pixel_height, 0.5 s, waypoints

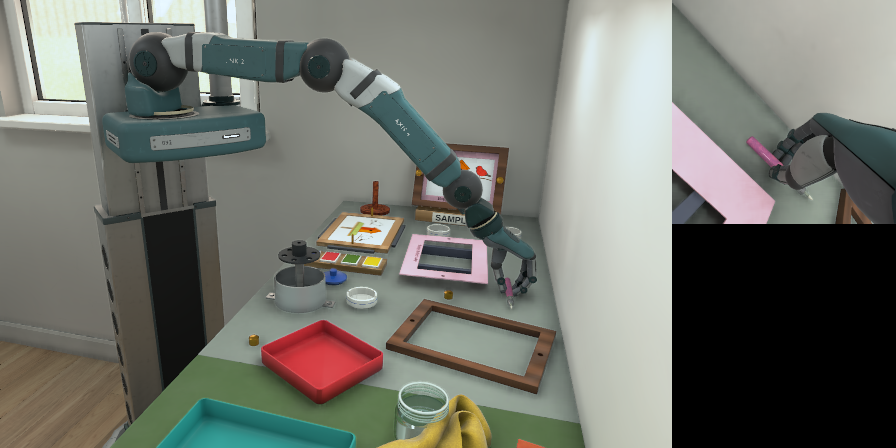R 360 492 995, -1 100 -1, 98 1 -19, 8, tips 15 36 124, 23 59 126, 7 58 125. Base. Camera 507, 0 34 94, 100 0 0

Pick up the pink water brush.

R509277038500500500492t502516495i499492497m499494497 B500500500
